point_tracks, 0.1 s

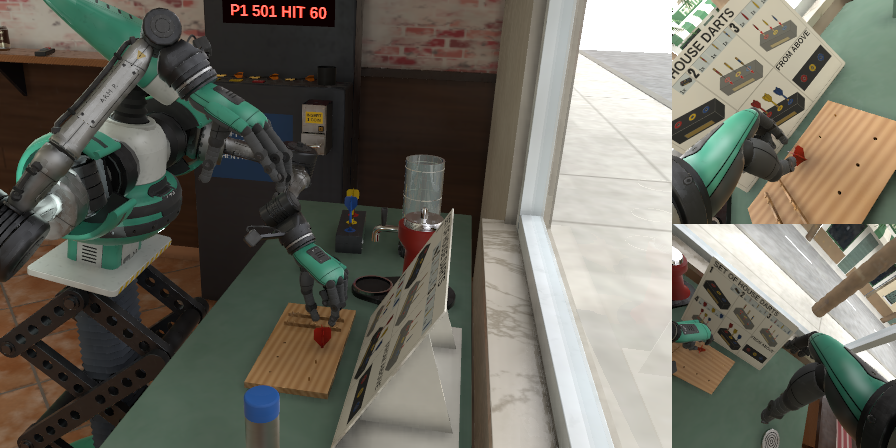R -131 -67 893, -2 93 36, 99 8 -14, 96, tips 15 -12 123, 21 106 124, 4 106 125, -13 107 122, -28 104 102. L -23 176 1180, 4 96 29, -80 -14 58, 12, tips 15 -28 124, 15 -66 125, 6 -43 74, -10 -40 66, -21 -39 60. Base. Camera 669, 2 -93 -36
0: (240.9, 92.0, 0.849)
1: (205.0, 173.6, 0.901)
2: (283.2, 179.1, 0.885)
3: (0.015, -0.012, 0.123)
4: (0.021, 0.106, 0.124)
5: (0.004, 0.106, 0.125)
6: (-0.013, 0.107, 0.122)
7: (-0.028, 0.104, 0.102)
10: (319.4, 256.5, 1.146)
11: (316.0, 314.3, 1.189)
12: (329.4, 318.0, 1.171)
13: (0.015, -0.028, 0.124)
14: (0.015, -0.066, 0.125)
15: (0.006, -0.043, 0.074)
16: (-0.010, -0.040, 0.066)
17: (-0.021, -0.039, 0.060)
base: (0.000, 0.000, 0.000)

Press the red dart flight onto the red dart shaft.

0: (241.1, 92.1, 0.850)
1: (205.2, 173.7, 0.901)
2: (283.3, 179.2, 0.885)
10: (318.8, 260.1, 1.149)
11: (315.4, 317.5, 1.193)
12: (328.7, 321.3, 1.174)
17: (-0.021, -0.039, 0.059)
